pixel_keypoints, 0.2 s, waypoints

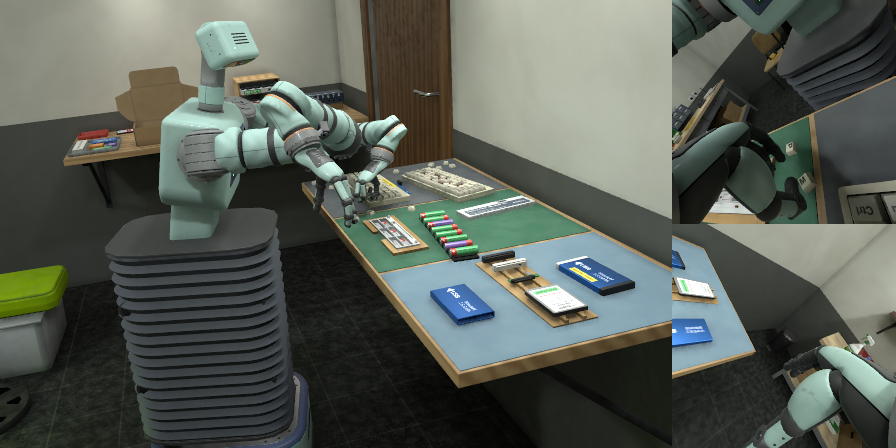R -4 -19 1096, 9 93 35, 60 23 -77, 81, tips 13 -10 103, 18 89 104, 3 90 105. L 90 -60 1742, 9 93 35, 68 -31 66, 12, tips 14 -22 91, 15 -57 92, 5 -37 62. Base. Camera 1413, -9 -93 -35

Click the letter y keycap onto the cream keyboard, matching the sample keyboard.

R490381500t500500500 L528407501536466503527473499t500500500i500500500m500500500 B500500500
